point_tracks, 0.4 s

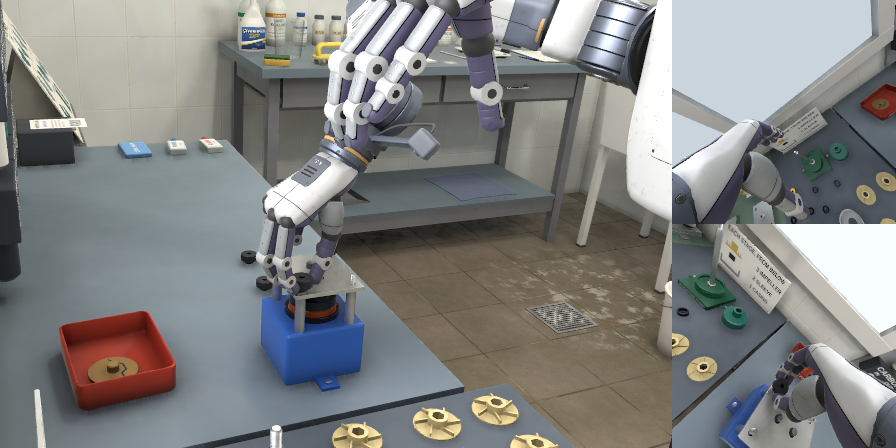R -37 60 811, -6 92 38, -82 17 -54, 18, tips 15 32 124, 23 65 125, 6 64 125, -10 40 65, -21 39 58. L 57 -72 485, -6 92 38, 92 -10 39, 96, tips 15 12 123, 21 -106 124, 4 -106 125, -13 -107 122, -28 -104 102. Base. Camera 505, 6 -92 -38
0: (306.4, 175.5, 0.766)
1: (316.0, 272.2, 0.822)
2: (287.8, 279.3, 0.801)
3: (0.015, 0.032, 0.124)
4: (0.023, 0.065, 0.125)
5: (0.006, 0.064, 0.125)
6: (-0.010, 0.040, 0.065)
7: (-0.021, 0.039, 0.058)
10: (439.8, -73.7, 0.440)
11: (489.9, 113.9, 0.508)
12: (340.8, 120.7, 0.463)
13: (0.015, 0.012, 0.123)
14: (0.021, -0.106, 0.124)
15: (0.004, -0.106, 0.125)
16: (-0.013, -0.107, 0.122)
17: (-0.028, -0.104, 0.102)
base: (0.000, 0.000, 0.000)

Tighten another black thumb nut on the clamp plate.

0: (305.5, 175.5, 0.763)
1: (309.6, 277.9, 0.806)
2: (291.8, 274.0, 0.812)
3: (0.018, 0.052, 0.117)
4: (0.022, 0.054, 0.122)
5: (0.006, 0.052, 0.120)
6: (-0.010, 0.040, 0.061)
7: (-0.020, 0.039, 0.054)
10: (439.7, -74.1, 0.439)
11: (489.7, 113.7, 0.507)
12: (340.5, 120.5, 0.463)
